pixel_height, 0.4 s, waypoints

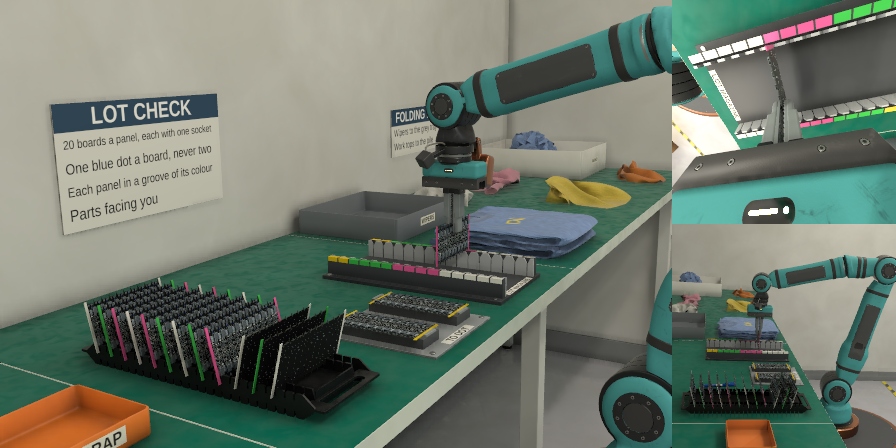R 214 299 1400, 0 100 -1, -84 0 55, 4. Camera 407, -1 20 98, 100 3 0

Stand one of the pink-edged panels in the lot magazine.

R453243072501500500497
